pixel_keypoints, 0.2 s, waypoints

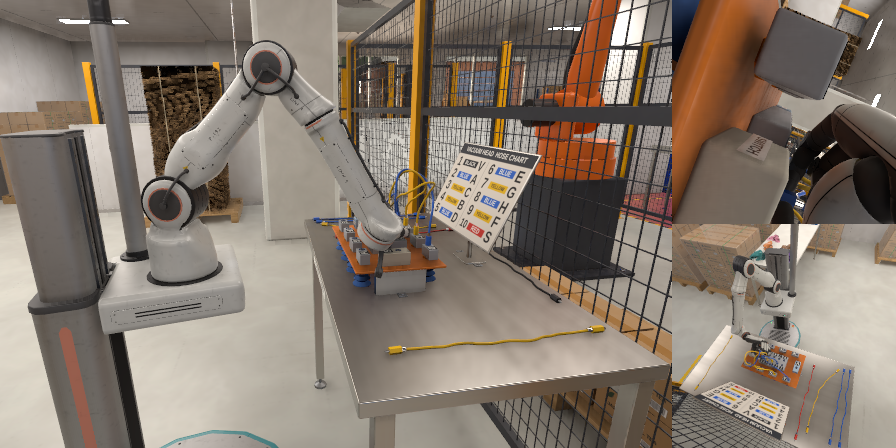R 183 17 1191, 70 7 71, -69 -23 69, 0, tips 24 51 154, 27 79 156, 9 64 89, -14 61 79, -31 59 72. Base. Camera 1368, -1 -96 -28

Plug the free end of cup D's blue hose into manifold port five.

R536508501564513501558511501t505522489i503480488m500500500r500500500l501499501 B500500500
